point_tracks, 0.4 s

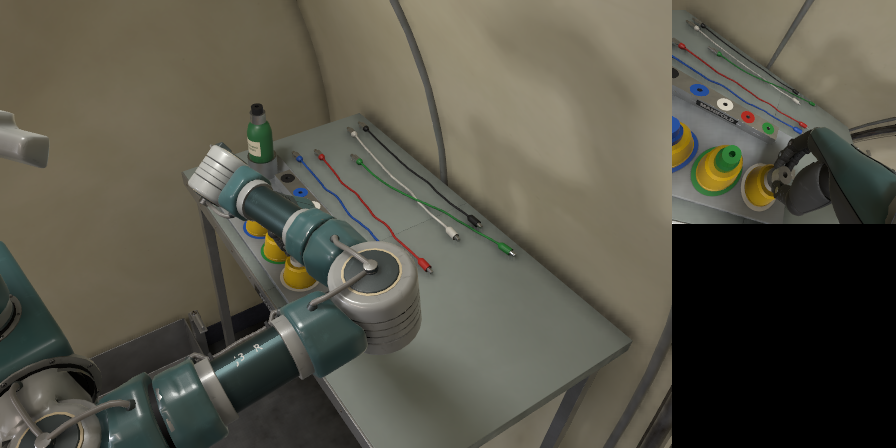R -68 40 1015, 3 74 68, 93 -27 26, 14, tips 15 35 123, 24 62 125, 7 65 125, -10 43 56, -22 42 51. Base. Camera 794, 0 -74 -67
0: (290.0, 192.2, 0.933)
1: (286.0, 249.0, 1.010)
2: (304.6, 243.6, 1.019)
3: (0.015, 0.035, 0.123)
4: (0.024, 0.062, 0.125)
5: (0.007, 0.065, 0.125)
6: (-0.010, 0.043, 0.056)
7: (-0.022, 0.042, 0.051)
base: (0.000, 0.000, 0.000)

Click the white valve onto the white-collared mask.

0: (289.8, 203.5, 0.947)
1: (289.4, 257.9, 1.025)
2: (300.4, 254.6, 1.031)
3: (0.018, 0.060, 0.113)
4: (0.022, 0.050, 0.121)
5: (0.006, 0.052, 0.120)
6: (-0.011, 0.043, 0.056)
